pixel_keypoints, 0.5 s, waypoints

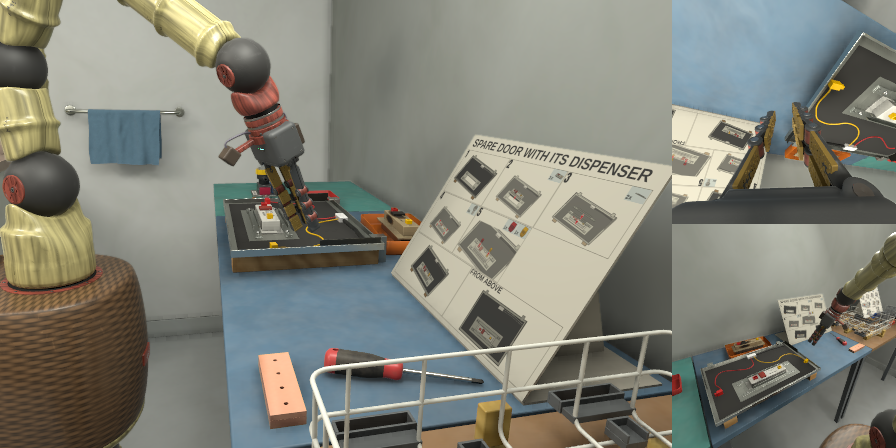R -55 -11 889, 31 83 47, -60 -21 77, 27. Camera 301, 2 -97 -25

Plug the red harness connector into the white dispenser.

R434387678460456704440452681
